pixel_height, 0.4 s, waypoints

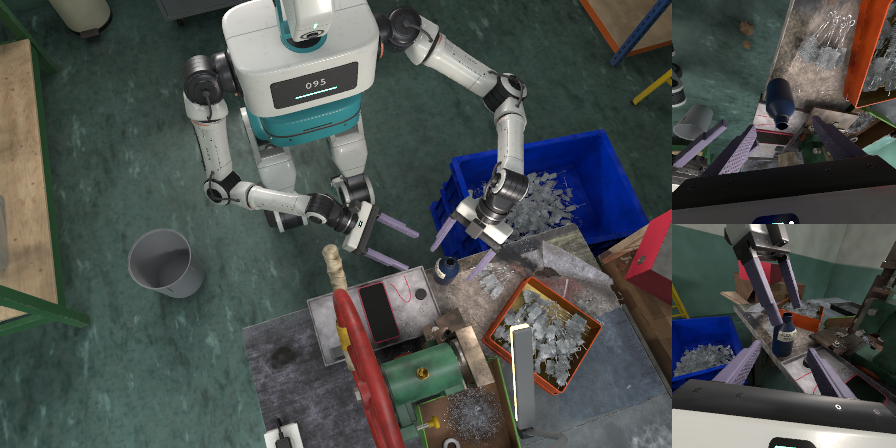R 185 1161 368, 89 32 -33, -35 -1 -94, 86. L 292 1126 330, -31 86 -40, 72 -6 -70, 104. Camera 1258, 0 93 36, 100 0 0

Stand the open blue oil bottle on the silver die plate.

R407250098 L447267080501500499488
